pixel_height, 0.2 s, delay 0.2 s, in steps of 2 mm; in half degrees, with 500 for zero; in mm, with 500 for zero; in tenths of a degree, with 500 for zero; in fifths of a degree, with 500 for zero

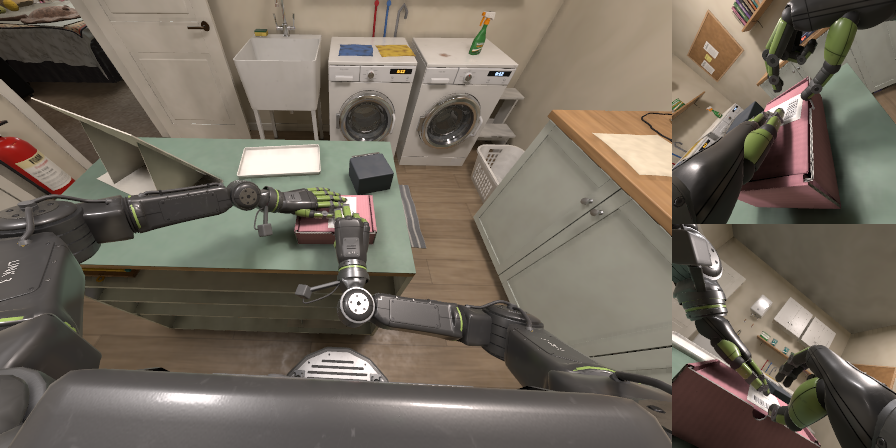R 16 455 349, -3 52 85, -1 -85 52, 31, tips 15 19 125, 24 65 125, 7 65 125, -10 40 66, -21 38 59. L -64 531 406, 25 96 12, -90 28 -34, 30, tips 55 -104 74, 28 -143 97, 8 -154 101, -15 -145 98, -40 -123 85. Base. Head 2 53. Camera 1404, 0 80 60, 100 0 0

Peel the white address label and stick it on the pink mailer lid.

R341221478500500500497t500506500i500500500m500499499r500500500l501500500 L312222432496499505485t500500500i498501502m492510510r497504504l500500500 B500500500
